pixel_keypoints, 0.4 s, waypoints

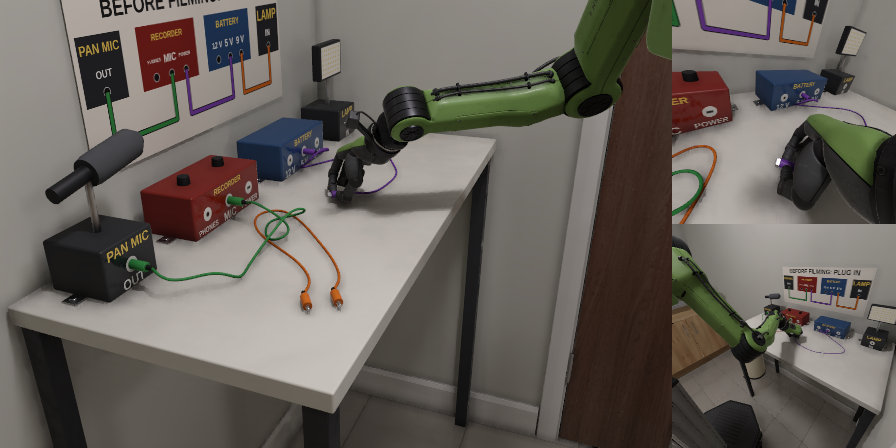R -2 -45 1108, -36 89 29, -27 -40 88, 0, tips 14 37 106, 19 58 109, 7 44 64, -11 43 56. Base. Camera 419, -2 -91 -41

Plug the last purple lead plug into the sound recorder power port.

R523379504501472503498466503t501501499i500498499m500500500r500500500 B500500500
